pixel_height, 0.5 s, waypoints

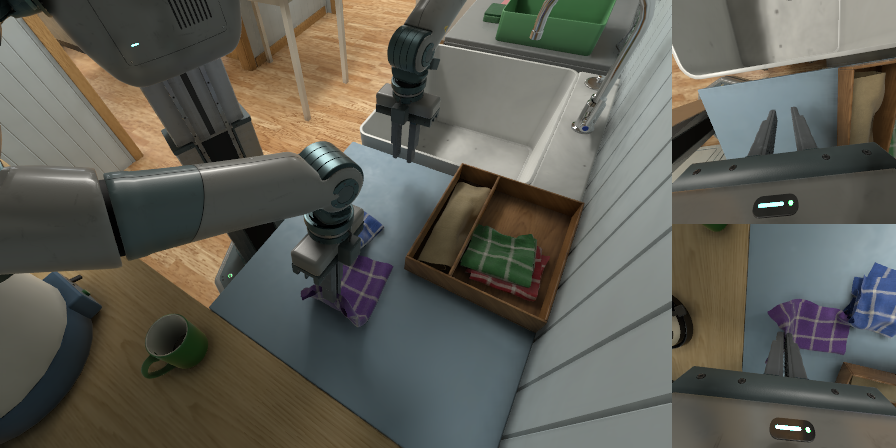R -67 555 255, -9 99 -14, 52 17 84, 4. L 106 588 630, 0 100 0, 83 0 -55, 27. Base. Camera 669, -9 81 59, 99 11 0

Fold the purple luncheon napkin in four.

R348263107479494516496 L403153081 B500500500
